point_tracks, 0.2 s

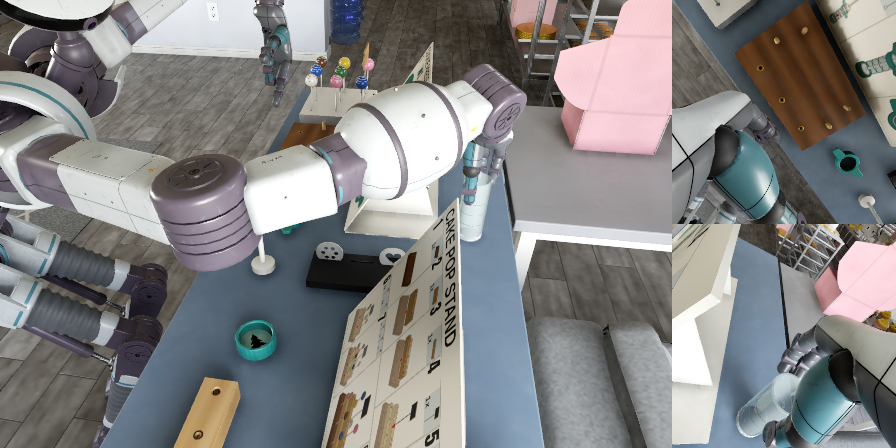R 274 -76 995, 1 80 61, 53 -51 67, 64, tips 22 17 153, 34 100 154, 9 101 154. L -145 -322 1155, -14 89 -43, -8 -44 -89, 84, tips 22 14 152, 22 -126 154, 8 -55 93. Base. Camera 667, -1 -80 -61
0: (487.8, 127.3, 0.922)
1: (469.3, 194.1, 0.967)
2: (484.4, 174.0, 1.023)
3: (0.022, 0.017, 0.153)
4: (0.034, 0.100, 0.154)
5: (0.009, 0.101, 0.154)
10: (279.8, 39.5, 1.207)
11: (265.4, 62.4, 1.109)
12: (274.4, 94.5, 1.201)
13: (0.022, 0.014, 0.152)
14: (0.022, -0.126, 0.154)
15: (0.008, -0.055, 0.093)
base: (0.000, 0.000, 0.000)

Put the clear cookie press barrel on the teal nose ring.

0: (487.0, 128.2, 0.924)
1: (469.0, 194.3, 0.970)
2: (483.3, 175.3, 1.023)
3: (0.022, 0.021, 0.153)
4: (0.034, 0.097, 0.154)
5: (0.009, 0.098, 0.154)
10: (279.8, 39.5, 1.207)
11: (265.3, 62.4, 1.109)
12: (274.3, 94.6, 1.201)
14: (0.022, -0.130, 0.153)
